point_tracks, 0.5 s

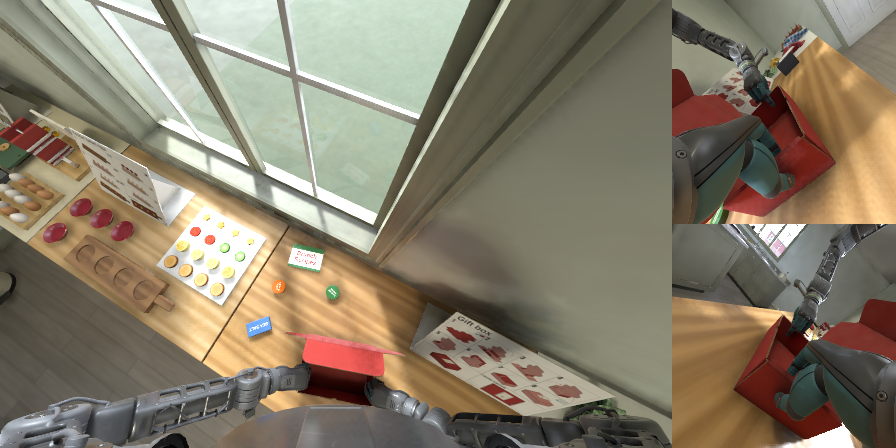R 129 547 762, -18 12 98, -95 -28 -14, 0, tips 16 39 122, 17 63 124, 7 45 63, -10 40 60. L -112 506 782, 16 18 97, -98 -8 17, 0, tips 15 -33 124, 17 -52 125, 7 -45 63, -10 -43 55. Base. Head 0 69. Camera 963, 0 -36 -93
0: (387.4, 408.0, 0.645)
1: (375.6, 384.1, 0.764)
2: (370.2, 383.1, 0.761)
3: (0.016, 0.039, 0.122)
4: (0.017, 0.063, 0.124)
5: (0.007, 0.045, 0.063)
6: (-0.010, 0.040, 0.060)
10: (290.9, 386.4, 0.665)
11: (300.1, 367.5, 0.783)
12: (305.7, 368.6, 0.780)
13: (0.015, -0.033, 0.124)
14: (0.017, -0.052, 0.125)
15: (0.007, -0.045, 0.063)
16: (-0.010, -0.043, 0.055)
base: (0.000, 0.000, 0.000)
head: (0.000, 1.199)

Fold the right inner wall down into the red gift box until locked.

0: (387.3, 408.4, 0.639)
1: (375.7, 384.4, 0.758)
2: (369.7, 383.2, 0.755)
4: (0.016, 0.065, 0.124)
6: (-0.010, 0.042, 0.057)
10: (290.6, 385.5, 0.670)
11: (299.7, 366.9, 0.789)
12: (305.2, 368.0, 0.785)
13: (0.018, -0.053, 0.117)
14: (0.020, -0.033, 0.116)
15: (0.007, -0.045, 0.064)
16: (-0.010, -0.043, 0.056)
head: (0.000, 1.198)
